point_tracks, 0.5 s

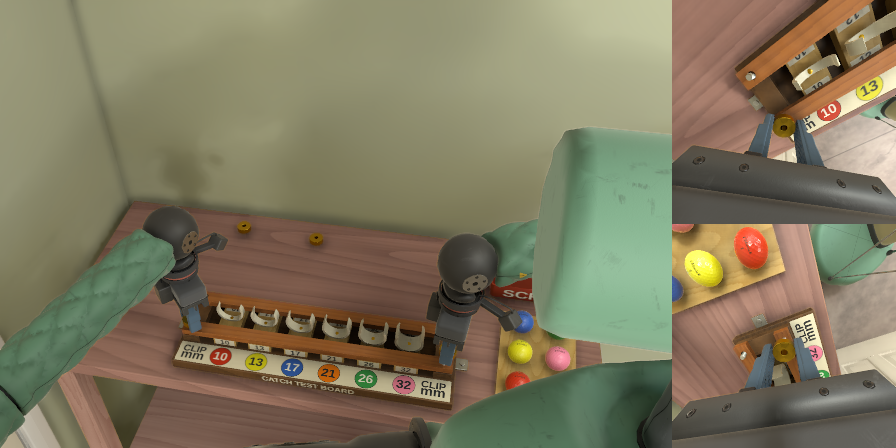R 189 211 1155, -2 73 68, -33 64 -70, 29. L -262 169 1239, 1 74 67, 53 56 -63, 29. Base. Camera 1022, -1 -74 -67
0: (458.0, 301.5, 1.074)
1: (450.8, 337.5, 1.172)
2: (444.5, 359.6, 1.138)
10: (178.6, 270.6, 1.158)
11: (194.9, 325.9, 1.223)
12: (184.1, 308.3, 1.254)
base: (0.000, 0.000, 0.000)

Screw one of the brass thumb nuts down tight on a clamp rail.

0: (457.1, 305.1, 1.080)
1: (449.5, 342.7, 1.175)
2: (444.4, 360.6, 1.147)
10: (178.3, 270.4, 1.158)
11: (193.7, 324.1, 1.226)
12: (184.8, 309.6, 1.251)
